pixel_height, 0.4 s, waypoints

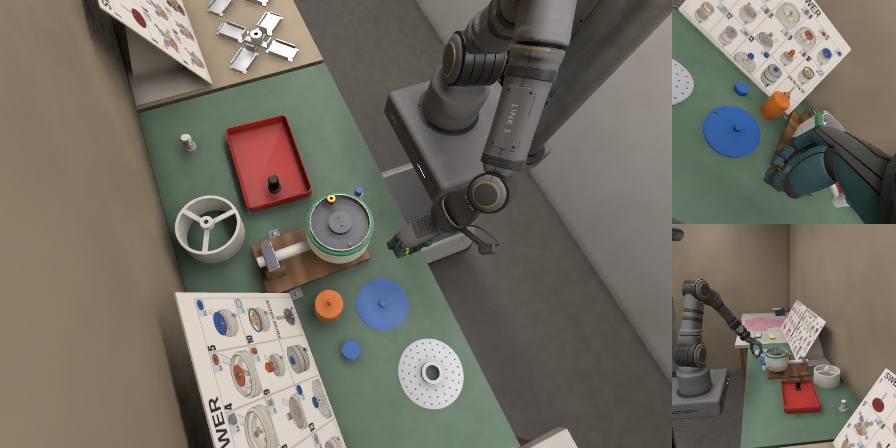R 178 721 245, 0 100 1, -97 0 -24, 6, tips 18 30 104, 20 50 105, 4 47 104. Base. Camera 804, 5 92 38, 100 -5 0

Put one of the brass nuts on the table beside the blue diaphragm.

R399257020499490500494t500514494i499491497m500495497 B500500500
